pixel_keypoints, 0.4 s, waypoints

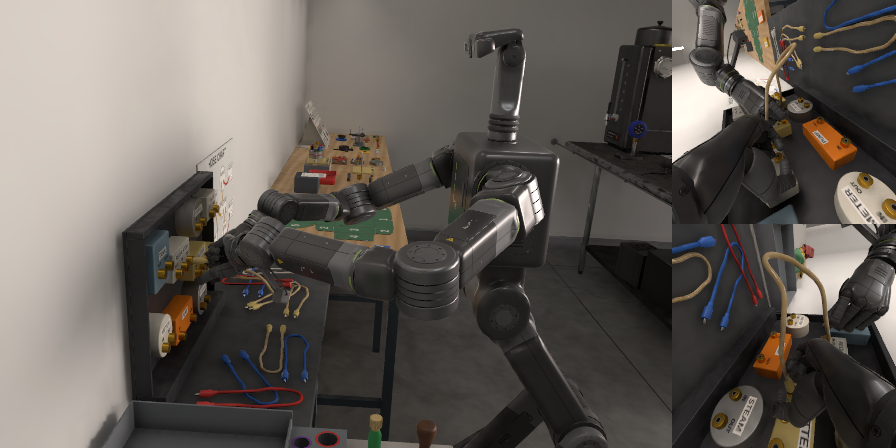R -279 122 1360, -75 62 22, -5 29 -96, 14, tips 17 27 107, 17 67 108, 6 43 74, -10 41 65, -22 40 59. L -267 108 1210, -88 41 25, -19 18 -96, 5, tips 18 -32 105, 18 -61 106, 6 -43 73, -10 -40 65, -22 -39 59. Base. Camera 1513, 4 -95 -29

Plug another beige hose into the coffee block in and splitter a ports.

R421517501384562498382570503t500501499i500499500m500500501r500500501l500500500 L425555507371594504377588509t500504502i499497502m500500502r500500501l500500501 B500500500
